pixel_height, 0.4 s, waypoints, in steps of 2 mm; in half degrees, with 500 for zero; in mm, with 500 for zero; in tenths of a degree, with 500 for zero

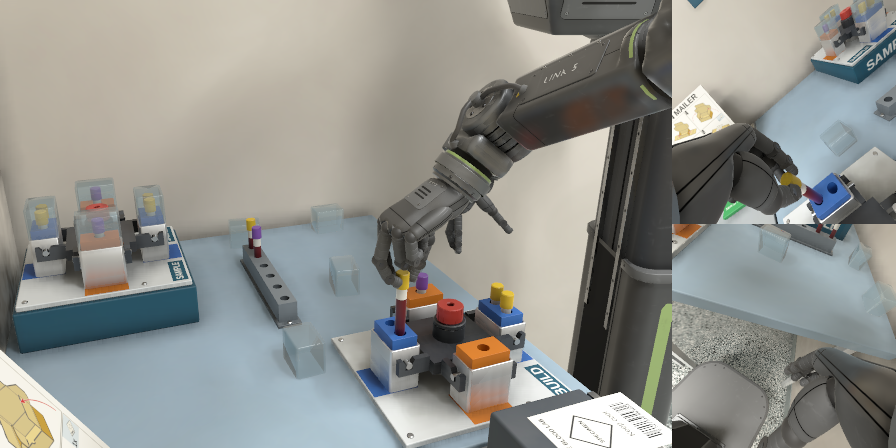R 272 449 1082, 38 90 -22, -92 39 0, 81, tips 13 -10 103, 18 89 104, 3 90 105, -11 90 102, -24 88 86. L 74 312 648, -5 100 4, 93 3 35, 8, tips 13 -27 104, 20 -47 106, 5 -49 105, -8 -36 47, -18 -35 43. Base. Camera 1287, 0 36 93, 100 0 0

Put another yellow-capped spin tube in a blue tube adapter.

R481238419500500500500t500500500 L399301469500500500492t502485495i498508497m500507497r500500500l500500500
